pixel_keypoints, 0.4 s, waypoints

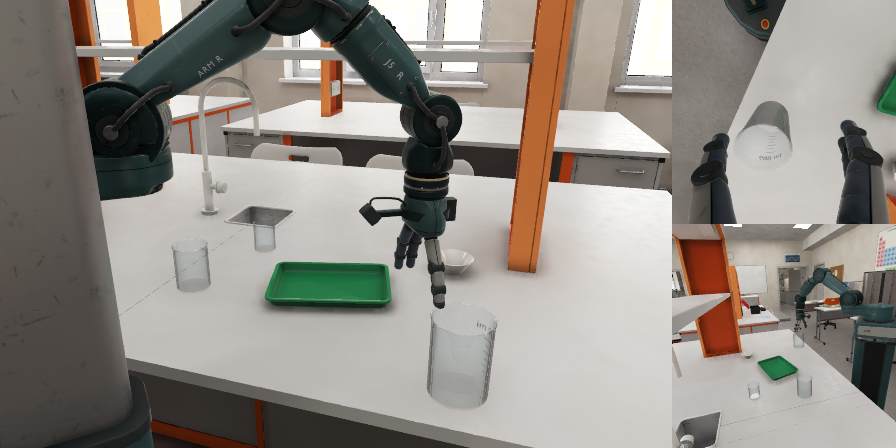R 120 77 739, 0 94 34, -24 -33 91, 106, tips 0 -63 122, 10 62 123, -10 62 123. Camera 503, 0 -94 -34

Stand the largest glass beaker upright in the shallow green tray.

R620496480631652478597587483i500500500m500500500
